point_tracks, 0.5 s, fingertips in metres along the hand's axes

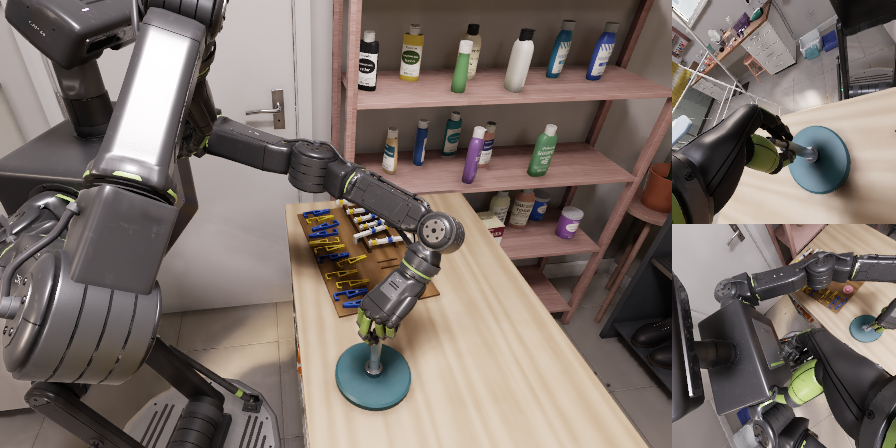R -252 -136 571, -83 38 42, 49 13 86, 49, tips 15 15 124, 21 79 125, 4 79 125, -12 80 122, -27 82 110. L 77 200 787, -1 82 58, 83 -31 46, 12, tips 16 -33 124, 24 -60 125, 6 -60 126, -10 -43 56, -22 -42 51. Base. Camera 759, 2 -81 -59
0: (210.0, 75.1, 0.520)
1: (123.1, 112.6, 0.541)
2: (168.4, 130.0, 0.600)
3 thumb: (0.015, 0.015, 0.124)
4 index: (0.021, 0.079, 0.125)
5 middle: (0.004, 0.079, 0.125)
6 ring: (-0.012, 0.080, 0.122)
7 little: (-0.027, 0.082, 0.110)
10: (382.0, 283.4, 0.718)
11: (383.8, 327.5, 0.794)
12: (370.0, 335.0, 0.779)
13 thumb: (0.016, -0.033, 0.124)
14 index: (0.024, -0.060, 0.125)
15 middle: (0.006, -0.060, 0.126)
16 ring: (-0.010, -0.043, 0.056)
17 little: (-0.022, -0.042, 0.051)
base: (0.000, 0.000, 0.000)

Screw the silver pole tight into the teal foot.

0: (210.3, 75.2, 0.520)
1: (123.1, 112.7, 0.540)
2: (168.7, 130.2, 0.600)
4 index: (0.021, 0.080, 0.125)
6 ring: (-0.012, 0.079, 0.122)
10: (382.8, 285.9, 0.715)
11: (385.0, 328.4, 0.794)
12: (369.7, 337.4, 0.777)
13 thumb: (0.016, -0.029, 0.124)
14 index: (0.024, -0.063, 0.125)
15 middle: (0.007, -0.063, 0.126)
17 little: (-0.021, -0.041, 0.052)
